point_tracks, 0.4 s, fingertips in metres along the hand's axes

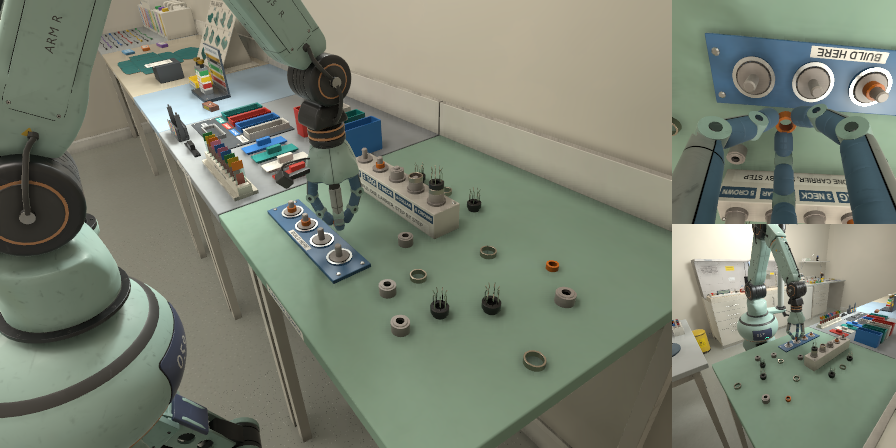R 5 -9 815, 12 83 54, -8 -54 84, 14, tips 0 -14 146, 14 8 146, -13 7 146. Base. Camera 497, -11 -83 -54
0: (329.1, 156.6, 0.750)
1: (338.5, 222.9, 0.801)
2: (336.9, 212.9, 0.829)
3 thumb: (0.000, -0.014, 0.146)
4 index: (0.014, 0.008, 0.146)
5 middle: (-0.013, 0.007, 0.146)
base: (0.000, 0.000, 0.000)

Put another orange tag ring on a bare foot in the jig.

0: (307.3, 153.7, 0.760)
1: (316.9, 217.3, 0.817)
2: (317.2, 211.4, 0.834)
3 thumb: (0.000, -0.010, 0.144)
4 index: (0.006, 0.004, 0.143)
5 middle: (-0.004, 0.002, 0.142)
